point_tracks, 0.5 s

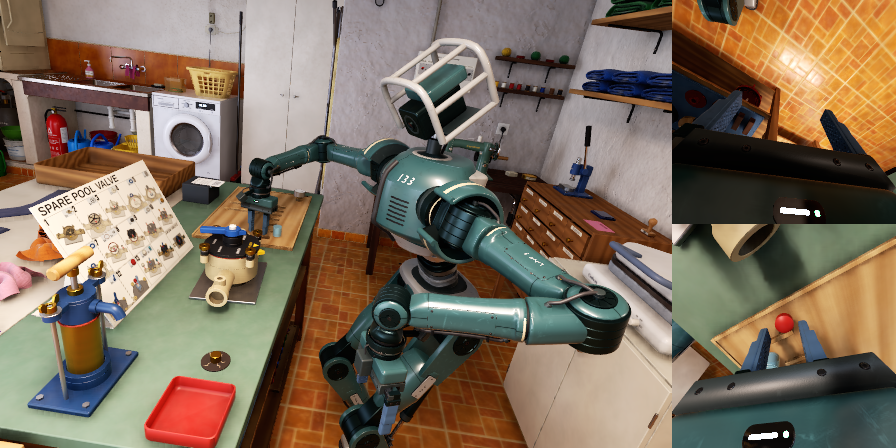R -261 17 1360, -12 92 38, -94 -23 25, 40. L 69 330 758, -12 92 38, 27 40 -88, 110. Base. Camera 1437, 12 -92 -38
0: (259.0, 194.4, 1.315)
1: (265.1, 230.3, 1.353)
2: (249.2, 226.1, 1.368)
10: (382.7, 348.2, 0.712)
11: (385.2, 428.8, 0.702)
12: (360.8, 374.0, 0.815)
base: (0.000, 0.000, 0.000)

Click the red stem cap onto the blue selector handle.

0: (258.3, 201.4, 1.323)
1: (264.4, 237.0, 1.361)
2: (248.5, 232.7, 1.376)
10: (382.8, 348.0, 0.713)
11: (385.2, 428.6, 0.702)
12: (360.9, 373.9, 0.815)
